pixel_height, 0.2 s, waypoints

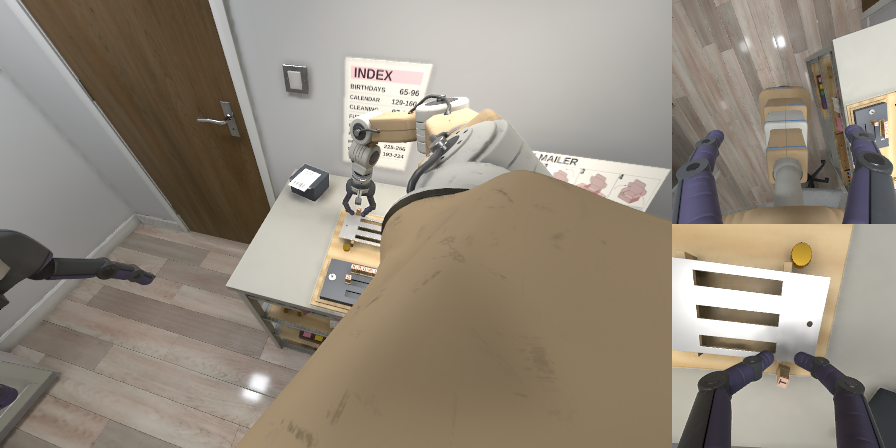R 76 623 572, -1 100 -2, -98 0 21, 21, tips 0 -19 146, 0 19 146. L -289 288 87, 0 100 0, 50 0 87, 126, tips 0 75 146, 0 -74 147. Base. Head -60 50. Camera 697, 0 77 64, 100 0 0

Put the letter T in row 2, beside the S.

R358205068502528499499t500500500i500500500 L080327409500500500500 B500500500 E501500
